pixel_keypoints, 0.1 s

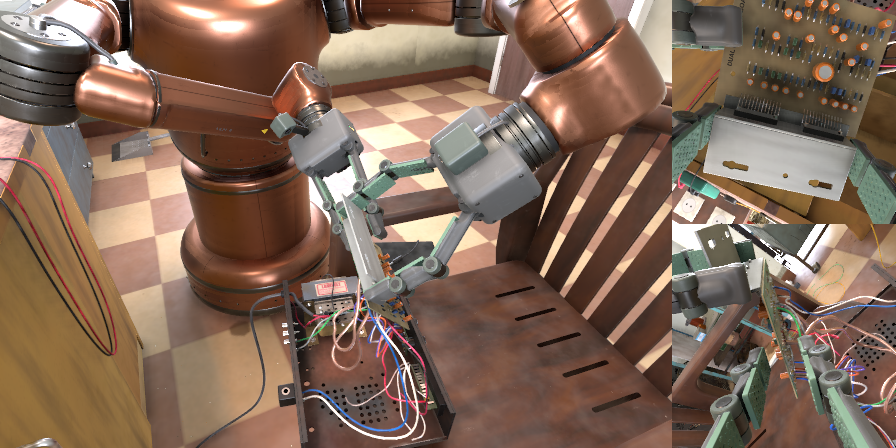R 36 9 548, 34 85 -41, -81 48 33, 30. L 31 25 449, -74 54 39, 23 76 -61, 109. Camera 1006, -1 -81 -59

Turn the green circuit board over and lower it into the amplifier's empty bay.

R493397510537483511507509511 L617438499541597509513475491
